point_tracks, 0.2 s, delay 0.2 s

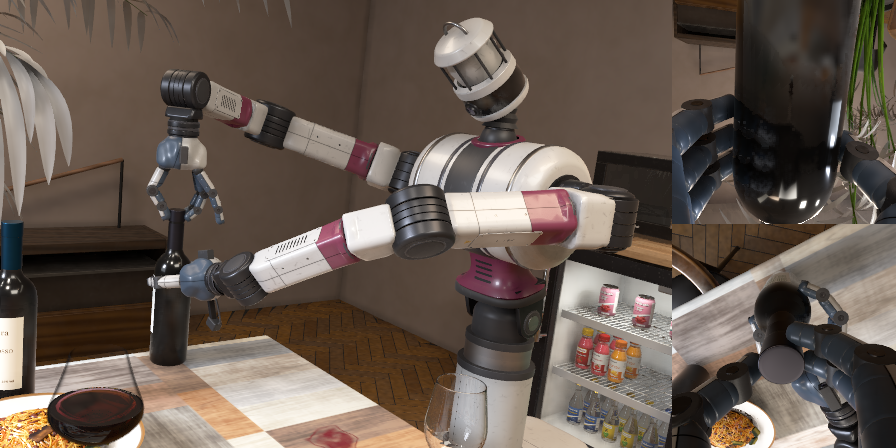R -302 -22 1349, -10 98 17, 96 5 29, 24, tips 0 -23 145, 23 11 146, 0 19 146, -23 78 145. L -316 108 1377, -69 6 72, -72 5 -70, 65, tips 0 44 145, 23 -39 146, 0 -39 146, -23 -37 146. Camera 540, 10 -98 -17
0: (181.2, 149.0, 1.328)
1: (165.3, 210.9, 1.343)
2: (189.0, 212.2, 1.356)
3: (0.000, -0.023, 0.145)
4: (0.023, 0.011, 0.146)
5: (0.000, 0.019, 0.146)
6: (-0.023, 0.078, 0.145)
10: (208.0, 278.0, 1.290)
11: (154.0, 280.5, 1.347)
12: (191.9, 276.0, 1.406)
13: (0.000, 0.044, 0.145)
14: (0.023, -0.039, 0.146)
15: (0.000, -0.039, 0.146)
16: (-0.023, -0.037, 0.146)

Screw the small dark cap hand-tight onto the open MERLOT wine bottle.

0: (178.5, 149.3, 1.329)
1: (169.0, 210.5, 1.357)
2: (180.1, 213.2, 1.341)
3: (0.000, 0.002, 0.135)
4: (0.023, -0.005, 0.138)
5: (0.000, -0.001, 0.138)
10: (207.8, 278.2, 1.290)
11: (157.2, 280.2, 1.352)
12: (188.6, 276.5, 1.401)
13: (0.000, 0.017, 0.139)
14: (0.023, -0.024, 0.144)
15: (0.000, -0.022, 0.144)
16: (-0.023, -0.022, 0.144)
